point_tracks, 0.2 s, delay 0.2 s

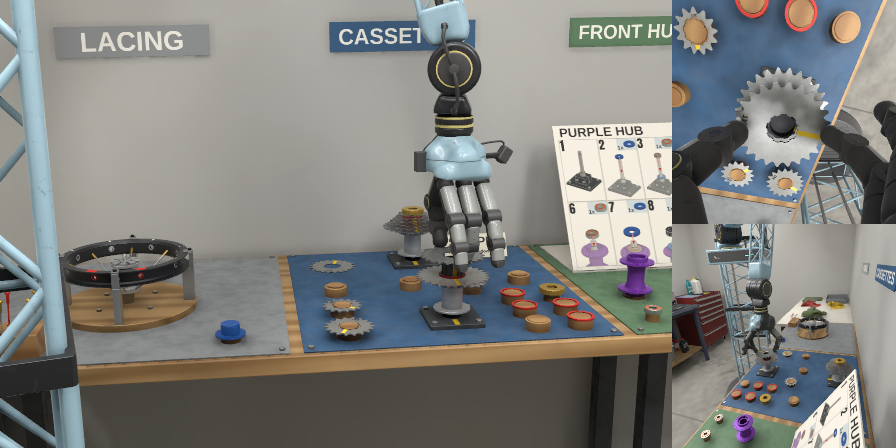R 188 30 1372, 2 97 23, 30 21 -93, 72, tips 0 -48 174, 30 95 176, 0 47 178, -30 95 176. Base. Camera 489, -2 -97 -24
0: (452.6, 168.0, 1.345)
1: (440.0, 235.3, 1.415)
2: (464.3, 248.8, 1.329)
3: (0.000, -0.048, 0.174)
4: (0.030, 0.095, 0.176)
5: (0.000, 0.047, 0.178)
6: (-0.030, 0.095, 0.176)
base: (0.000, 0.000, 0.000)

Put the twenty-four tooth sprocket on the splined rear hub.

0: (451.7, 171.5, 1.347)
1: (442.0, 239.9, 1.409)
2: (462.3, 250.8, 1.337)
3: (0.000, -0.037, 0.172)
5: (0.000, 0.030, 0.176)
